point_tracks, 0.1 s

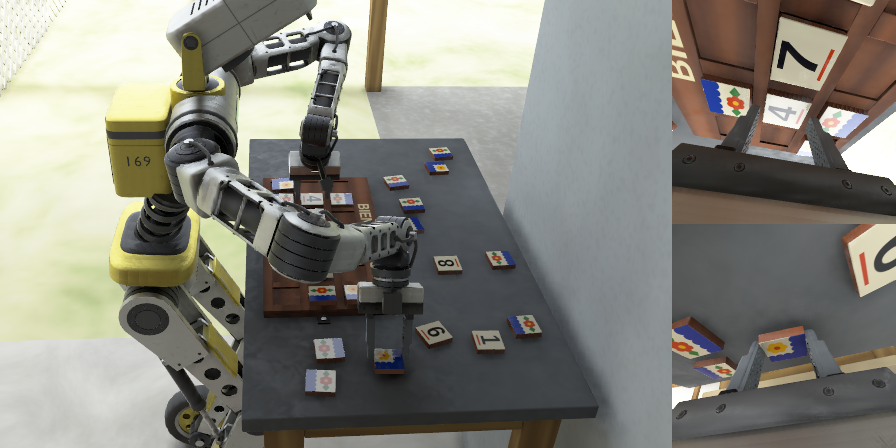R 92 225 1294, -2 99 10, 100 2 4, 50. L -54 -72 1701, -7 59 81, -100 1 -9, 58. Base. Camera 1740, 4 -84 -55
0: (389.4, 283.8, 1.281)
1: (367.4, 350.8, 1.292)
2: (407.0, 351.4, 1.295)
10: (313.8, 157.8, 1.604)
11: (294.7, 192.2, 1.697)
12: (328.4, 191.9, 1.705)
base: (0.000, 0.000, 0.000)

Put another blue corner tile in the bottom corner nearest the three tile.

0: (387.5, 270.1, 1.276)
1: (365.3, 336.4, 1.289)
2: (400.0, 338.9, 1.287)
10: (321.4, 150.1, 1.598)
11: (300.7, 186.6, 1.687)
12: (334.1, 184.4, 1.700)
